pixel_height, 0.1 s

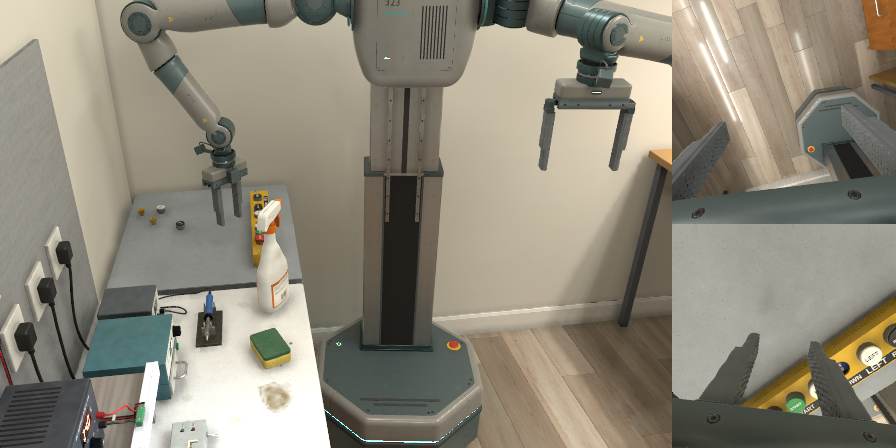R -318 862 1639, 0 100 0, 63 0 77, 56. L 478 505 1176, 0 100 0, -100 0 4, 128. Base. Camera 948, -1 48 88, 100 1 0

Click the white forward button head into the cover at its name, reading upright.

R211209086500447500500 L578162443 B500500500
